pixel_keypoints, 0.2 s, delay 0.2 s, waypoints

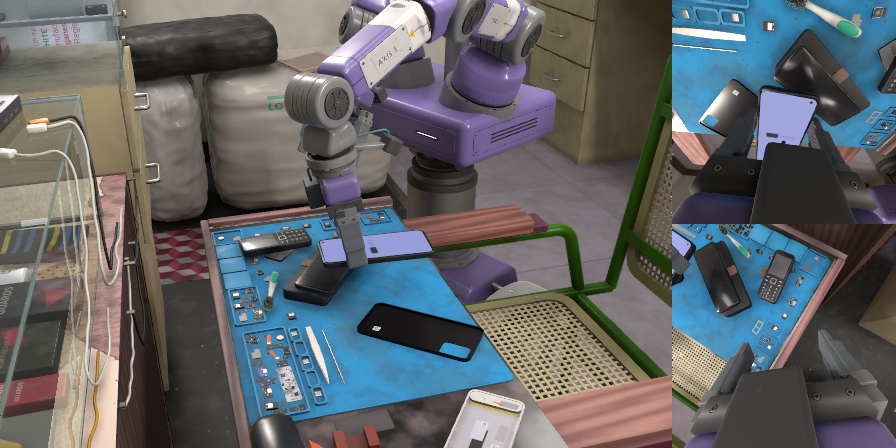R -14 -128 1283, -27 96 4, -81 -25 53, 94. L 22 30 1049, 20 86 47, -16 -45 88, 72. Camera 1239, -3 -89 -46

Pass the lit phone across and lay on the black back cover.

R510294499518401498466382500 L520443474538540462534577477
